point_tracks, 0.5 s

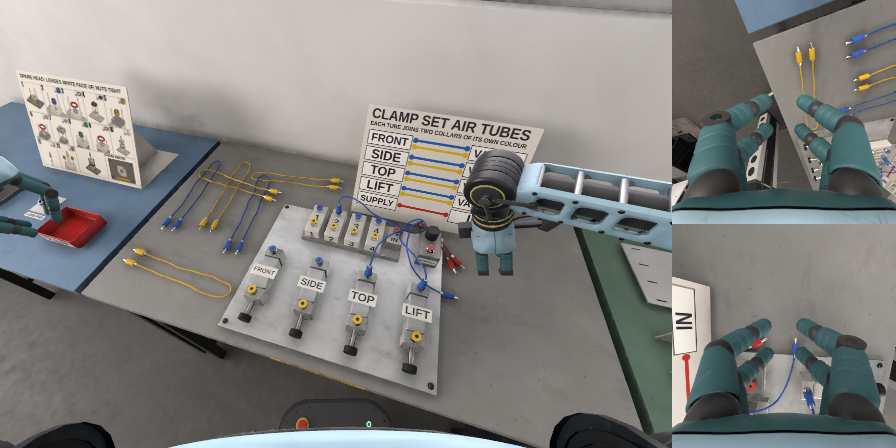R 315 75 530, 38 63 68, -21 77 -60, 25, tips 19 -21 131, 19 21 131, -19 21 131, -19 -20 131. L -552 -8 483, 12 67 73, 55 -66 51, 25, tips 19 20 131, 19 -20 131, -19 -20 131, -19 20 131. Base. Head -1 52. Camera 610, 0 -62 -79
0: (490.9, 222.7, 0.449)
1: (488.1, 250.4, 0.544)
2: (491.3, 269.5, 0.517)
3: (0.019, -0.021, 0.131)
4: (0.019, 0.021, 0.131)
5: (-0.019, 0.021, 0.131)
6: (-0.019, -0.020, 0.131)
10: (-38.4, 164.4, 0.396)
11: (50.6, 210.8, 0.495)
12: (23.2, 226.5, 0.472)
13: (0.019, 0.020, 0.131)
14: (0.019, -0.020, 0.131)
15: (-0.019, -0.020, 0.131)
16: (-0.019, 0.020, 0.131)
base: (0.000, 0.000, 0.000)
head: (-0.015, 0.905)

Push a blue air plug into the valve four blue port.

0: (465.2, 253.6, 0.493)
1: (465.0, 276.6, 0.587)
2: (464.4, 294.8, 0.561)
6: (-0.019, -0.020, 0.132)
10: (-38.3, 164.5, 0.396)
11: (50.7, 210.8, 0.495)
12: (23.3, 226.5, 0.472)
14: (0.019, -0.020, 0.132)
15: (-0.019, -0.020, 0.132)
16: (-0.019, 0.021, 0.132)
